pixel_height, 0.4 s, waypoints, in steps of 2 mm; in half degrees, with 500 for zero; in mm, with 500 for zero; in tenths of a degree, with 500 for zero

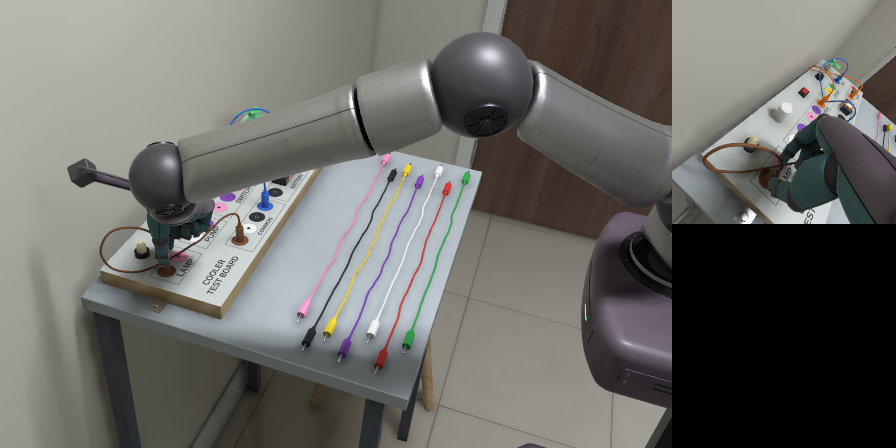R -195 649 760, -14 99 2, 7 -1 100, 8, tips 15 30 124, 15 63 125, 6 44 75, -10 40 66, -21 40 58. Base. Camera 1534, 4 61 79, 100 -7 0

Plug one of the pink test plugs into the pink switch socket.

R190228467500510500500t500500500i500500500m500500500r500500500l500499502 B500500500
